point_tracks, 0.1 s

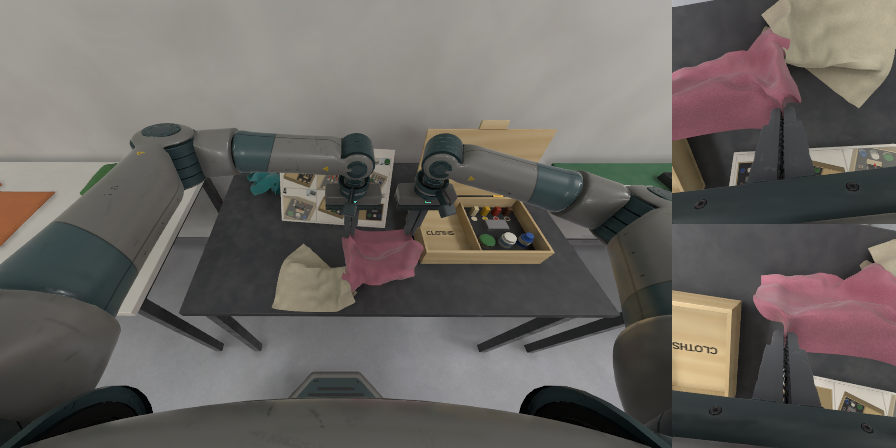R 210 17 682, 0 57 82, -100 0 0, 3. L 40 17 683, 0 58 82, -100 0 0, 2. Base. Head 0 52. Camera 772, 0 -61 -79
0: (420.8, 201.8, 0.584)
1: (412.6, 229.0, 0.682)
2: (404.6, 229.0, 0.682)
10: (351.3, 201.7, 0.585)
11: (345.1, 229.1, 0.683)
12: (353.0, 229.1, 0.683)
base: (0.000, 0.000, 0.000)
head: (0.000, 0.906)

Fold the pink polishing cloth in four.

0: (415.0, 199.1, 0.629)
1: (408.6, 225.6, 0.726)
2: (400.2, 225.6, 0.726)
10: (350.1, 199.0, 0.630)
11: (344.9, 225.6, 0.727)
12: (351.5, 225.6, 0.727)
